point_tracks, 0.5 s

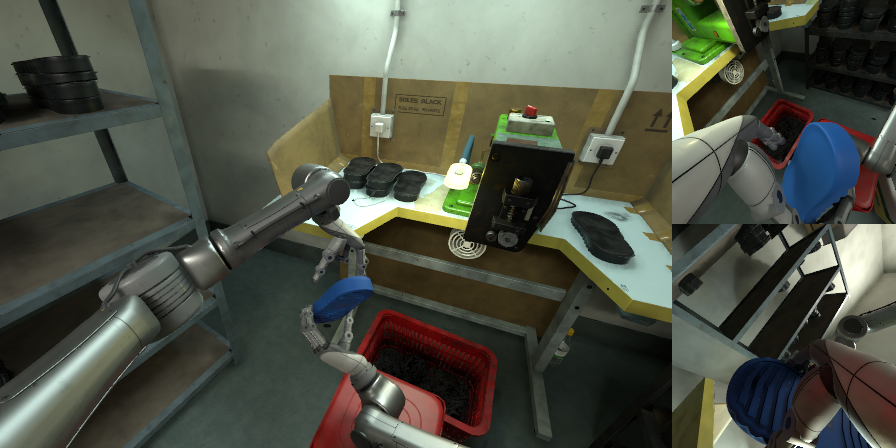R -23 223 758, -14 -82 56, -88 -16 -45, 104, tips 9 -11 132, 25 111 135, 6 108 135, -11 108 131. L 10 127 710, -20 97 15, -82 -8 -56, 104, tips 9 10 133, 26 -112 135, 7 -113 135, -11 -43 71. Base. Head 0 32. Camera 1279, 0 -84 -54
0: (332.3, 365.0, 0.691)
1: (347.3, 313.7, 0.786)
2: (302.8, 312.1, 0.730)
3: (0.009, -0.011, 0.132)
4: (0.025, 0.111, 0.135)
5: (0.006, 0.108, 0.135)
6: (-0.011, 0.108, 0.131)
10: (350.1, 227.5, 0.693)
11: (316.7, 277.9, 0.676)
12: (360.1, 277.0, 0.745)
13: (0.009, 0.010, 0.133)
14: (0.026, -0.112, 0.135)
15: (0.007, -0.113, 0.135)
16: (-0.011, -0.043, 0.071)
base: (0.000, 0.000, 0.000)
head: (0.000, 0.562)

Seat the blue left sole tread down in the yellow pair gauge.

0: (332.2, 364.9, 0.690)
1: (344.9, 313.5, 0.783)
2: (305.5, 312.1, 0.733)
3: (0.012, 0.027, 0.135)
4: (0.023, 0.093, 0.139)
5: (0.006, 0.094, 0.135)
6: (-0.011, 0.103, 0.132)
10: (351.2, 238.6, 0.684)
11: (317.3, 289.9, 0.668)
12: (361.1, 287.7, 0.738)
13: (0.009, 0.011, 0.133)
14: (0.025, -0.112, 0.135)
15: (0.007, -0.114, 0.135)
16: (-0.011, -0.044, 0.070)
